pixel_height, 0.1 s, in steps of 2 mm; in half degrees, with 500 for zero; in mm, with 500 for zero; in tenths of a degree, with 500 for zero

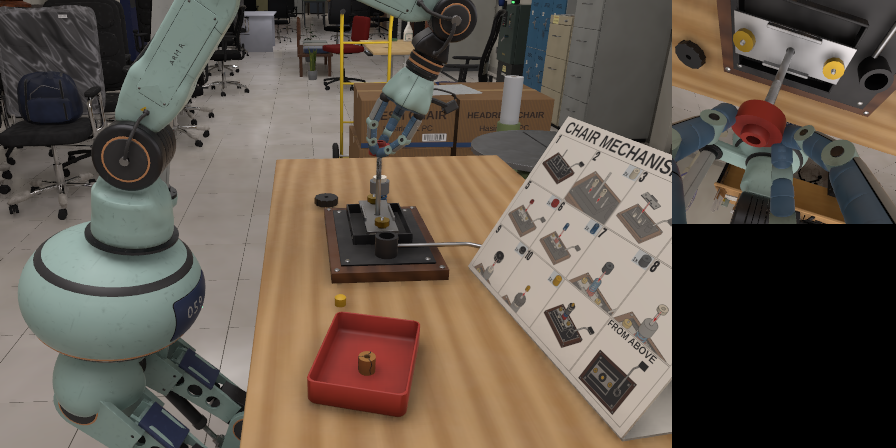R 79 273 1002, -43 90 9, -21 0 -98, 25, tips 0 -50 147, 6 2 148, -6 1 148. Base. Camera 1304, 0 39 92, 100 0 0

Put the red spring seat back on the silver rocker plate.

R378149514500500500496t500506500i489495494m511496494
